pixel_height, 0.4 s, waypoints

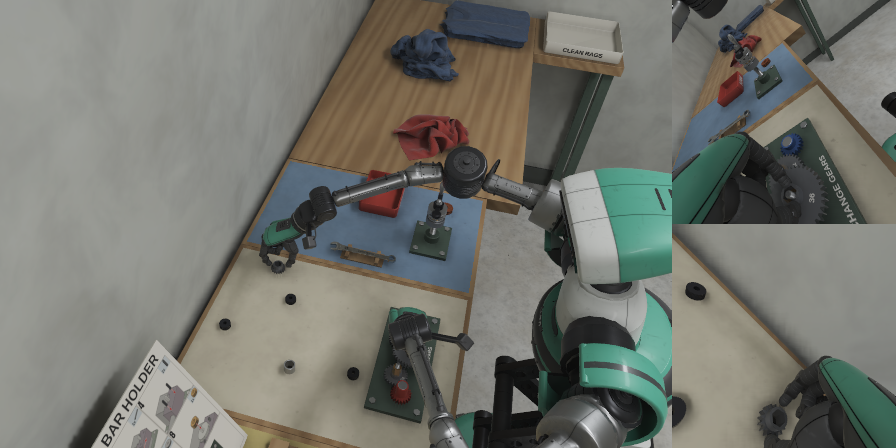R -98 1117 1011, 0 100 0, -100 0 9, 20, tips 15 22 124, 15 71 125, 6 44 74, -10 40 66, -22 39 60. L 202 1073 741, 0 100 2, -19 2 -98, 6, tips 16 -32 124, 16 -62 125, 6 -45 63, -10 -42 56, -22 -41 51. Base. Camera 1142, 3 70 72, 100 -4 0

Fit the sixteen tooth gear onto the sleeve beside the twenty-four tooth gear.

R277261026500500500499t500500500i500500500m500500500r500500500l500500500 L409346068500500500494t501481493i503519493m500500500r500500500l501501501 B500500500
